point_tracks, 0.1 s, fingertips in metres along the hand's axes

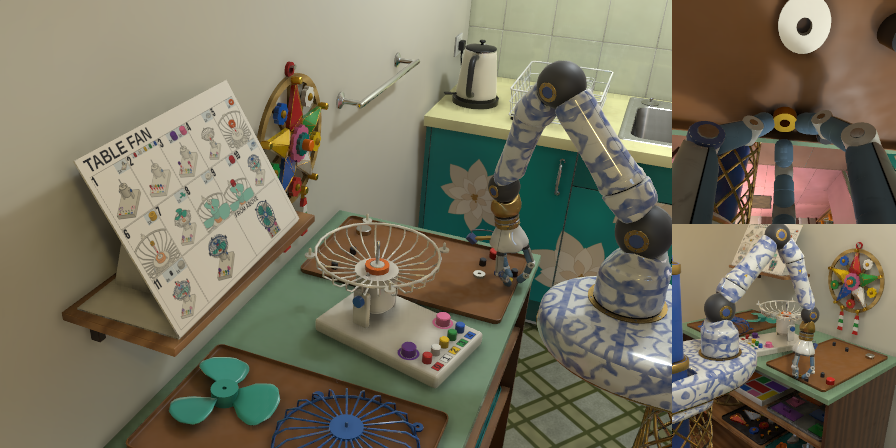R 441 135 1849, 18 89 42, 71 -41 57, 21, tips 0 -19 146, 16 11 146, -16 9 146. Base. Camera 1007, 2 -88 -47
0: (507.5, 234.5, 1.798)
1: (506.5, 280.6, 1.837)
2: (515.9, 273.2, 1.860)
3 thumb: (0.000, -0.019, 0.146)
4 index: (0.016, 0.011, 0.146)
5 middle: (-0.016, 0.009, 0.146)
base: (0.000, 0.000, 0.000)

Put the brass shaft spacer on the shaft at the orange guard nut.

0: (507.2, 232.6, 1.796)
1: (508.3, 277.1, 1.841)
2: (513.7, 272.9, 1.854)
3 thumb: (0.000, -0.013, 0.143)
4 index: (0.009, 0.004, 0.142)
5 middle: (-0.008, 0.004, 0.142)
